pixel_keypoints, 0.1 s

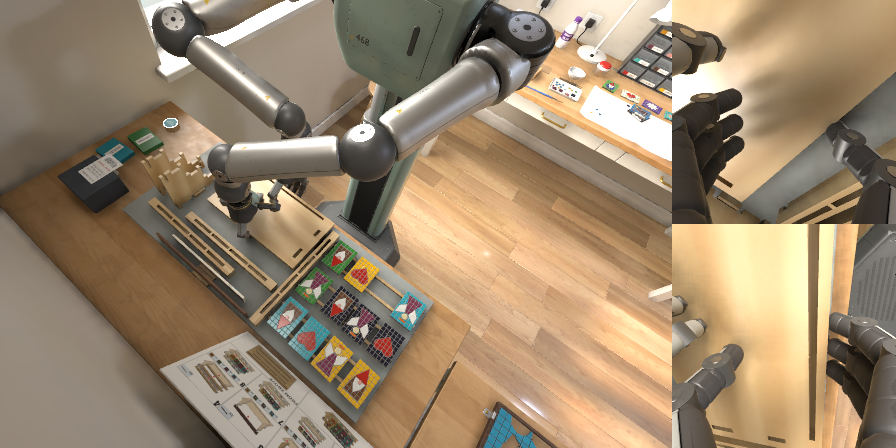R -155 -83 998, -24 62 75, 58 -53 62, 70, tips 0 -45 145, 23 43 147, 0 43 146, -23 43 147. L -248 -15 947, -9 30 95, -14 94 -31, 70, tips 0 45 145, 23 -43 146, 0 -43 147, -23 -43 146. Base. Camera 1742, 11 -50 -86

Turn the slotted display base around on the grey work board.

R452416503438469506455452498t500500500i500492500m500491499r500490499 L407469512412509513418472508t500486499i500500500m500499500r500500500 B500500500
